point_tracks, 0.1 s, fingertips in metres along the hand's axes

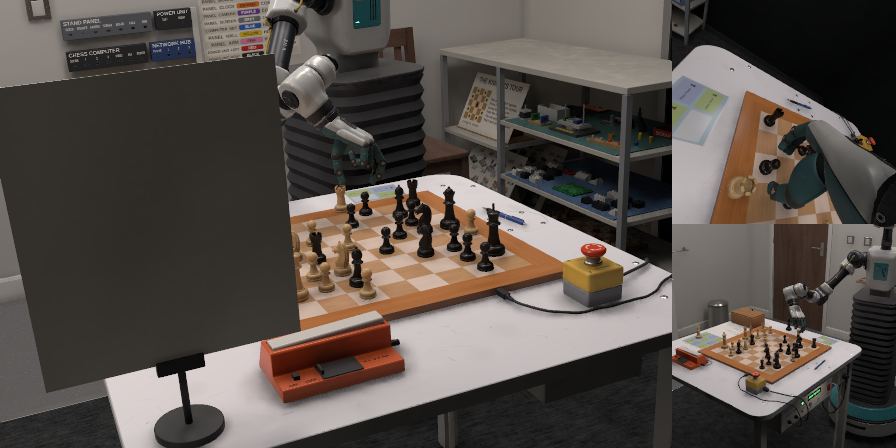R 46 -97 1764, 6 96 28, 100 -5 -4, 48, tips 15 15 124, 24 78 125, 7 79 125, -10 40 66, -21 39 57. Base. Camera 591, -7 -94 -33
0: (353.4, 120.8, 1.730)
1: (340.6, 178.1, 1.765)
2: (372.8, 176.3, 1.762)
3 thumb: (0.015, 0.015, 0.124)
4 index: (0.024, 0.078, 0.125)
5 middle: (0.007, 0.079, 0.125)
6 ring: (-0.010, 0.040, 0.066)
7 little: (-0.021, 0.039, 0.057)
base: (0.000, 0.000, 0.000)

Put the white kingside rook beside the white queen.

0: (343.4, 117.3, 1.753)
1: (330.9, 174.7, 1.780)
2: (362.6, 173.2, 1.772)
6 ring: (-0.010, 0.040, 0.065)
7 little: (-0.021, 0.039, 0.059)
